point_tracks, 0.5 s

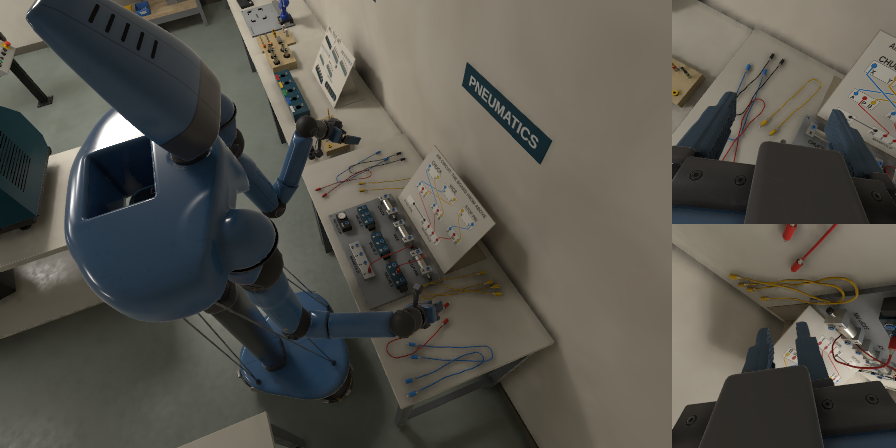R 329 272 1217, 62 -6 78, -77 10 62, 26. L 46 -345 1402, 65 -8 76, 64 59 -49, 94. Base. Camera 2134, -10 -57 -82
0: (417.7, 313.6, 1.124)
1: (440.3, 304.7, 1.203)
2: (427.2, 304.2, 1.232)
10: (326.2, 129.6, 1.311)
11: (356.9, 140.3, 1.374)
12: (337.3, 126.4, 1.430)
base: (0.000, 0.000, 0.000)

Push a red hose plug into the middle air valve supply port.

0: (420.5, 311.6, 1.159)
1: (444.3, 305.4, 1.232)
2: (432.8, 297.8, 1.259)
